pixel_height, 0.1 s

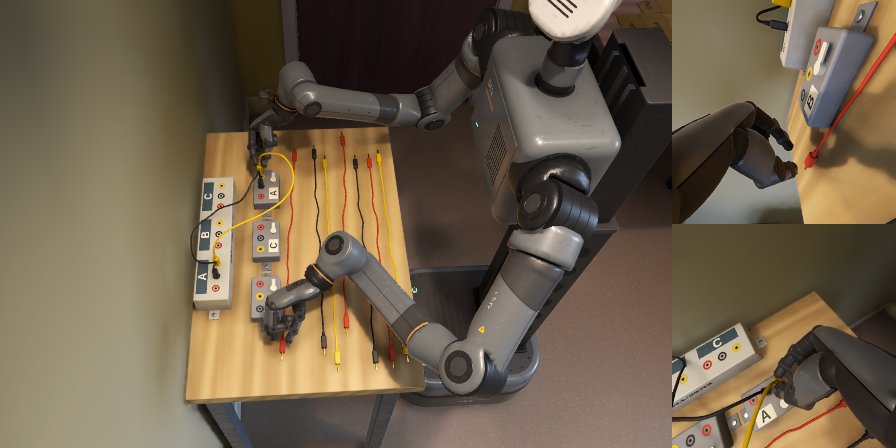R -167 1103 892, -8 71 -70, -64 51 58, 0, tips 15 37 123, 24 57 124, 6 45 64, -14 43 57. L -97 1139 457, -11 71 -69, 98 21 6, 6, tips 17 -30 124, 25 -62 125, 6 -44 75, -13 -40 67. Base. Camera 1187, 1 84 54, 100 -1 0

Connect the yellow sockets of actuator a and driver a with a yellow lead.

R260159085t503505498i499494498m500499500r500500499 L280335048500500500501t499500500i500500500m500501500r500500500 B500500500
